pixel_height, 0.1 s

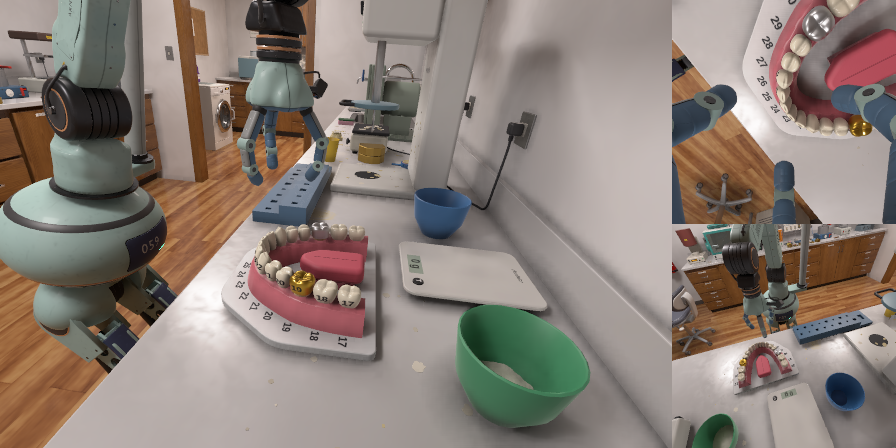R -76 150 495, 0 100 -1, 41 -1 -91, 77, tips 0 -46 147, 40 23 147, -40 24 147. Base. Camera 326, 3 43 90, 100 -7 0

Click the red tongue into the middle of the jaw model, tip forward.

done
